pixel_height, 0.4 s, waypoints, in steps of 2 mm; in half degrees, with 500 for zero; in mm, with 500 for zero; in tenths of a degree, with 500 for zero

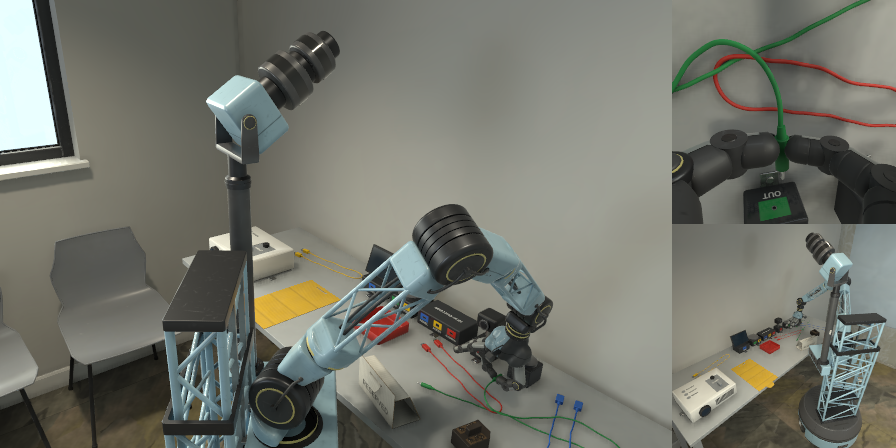R 462 937 1190, -12 97 19, -56 -22 80, 3, tips 0 -16 156, 30 124 157, 0 11 159, -30 123 159. Base. Camera 1794, 1 38 93, 100 -2 0

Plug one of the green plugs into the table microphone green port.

R498379425500500500497t500515491i500501500m500477484r500500500
